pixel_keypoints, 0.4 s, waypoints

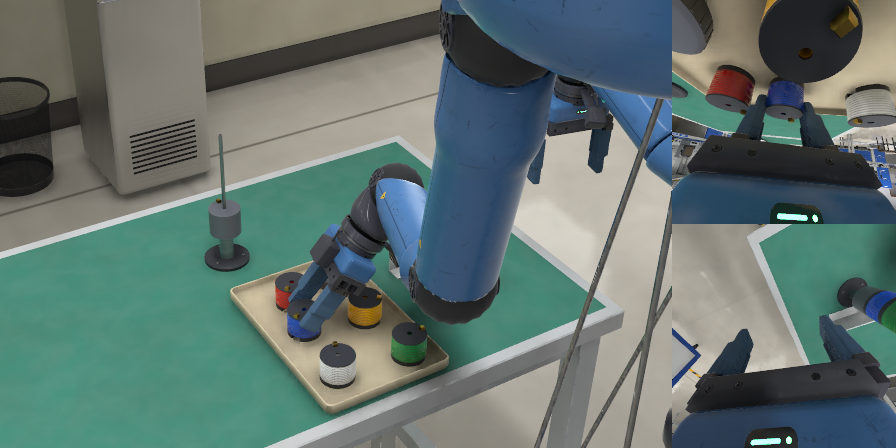R 343 -85 1678, -1 83 56, -95 17 -27, 94. L -43 124 1612, -57 77 30, 30 53 -79, 48. Base. Camera 1045, 1 -83 -56

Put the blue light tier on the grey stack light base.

R735308501758406501691423501 L517513492474626495464590491 B500500500
